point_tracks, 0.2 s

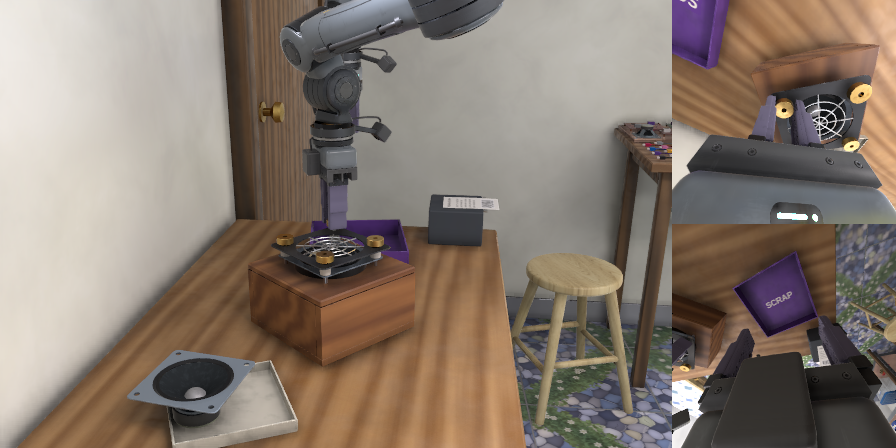R 18 -180 1325, 2 94 33, 26 -32 91, 94. L -3 -9 1099, 2 95 32, 30 31 -90, 25. Base. Camera 508, -2 -94 -33
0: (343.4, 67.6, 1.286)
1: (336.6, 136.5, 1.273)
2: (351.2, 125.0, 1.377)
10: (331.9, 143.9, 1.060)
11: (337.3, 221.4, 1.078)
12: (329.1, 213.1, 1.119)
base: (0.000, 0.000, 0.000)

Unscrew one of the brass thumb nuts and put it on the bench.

0: (343.3, 67.5, 1.286)
1: (336.6, 136.4, 1.273)
2: (351.1, 124.9, 1.377)
10: (331.8, 142.5, 1.059)
11: (335.5, 217.6, 1.089)
12: (330.7, 214.0, 1.107)
